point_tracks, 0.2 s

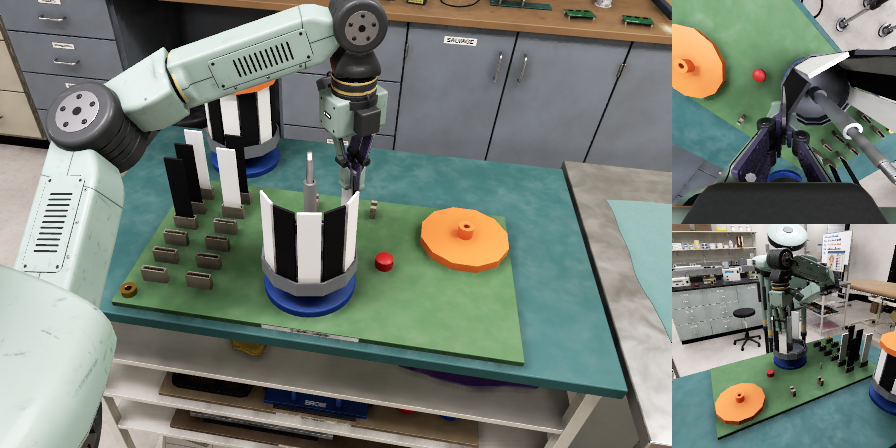R 21 -74 822, -2 76 65, -85 33 -41, 3. Base. Camera 693, 3 -76 -65
0: (351.9, 107.0, 0.744)
1: (354.7, 174.0, 0.826)
2: (342.3, 178.2, 0.817)
base: (0.000, 0.000, 0.000)

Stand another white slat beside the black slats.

0: (351.8, 108.0, 0.745)
1: (353.9, 175.0, 0.827)
2: (343.2, 178.7, 0.818)
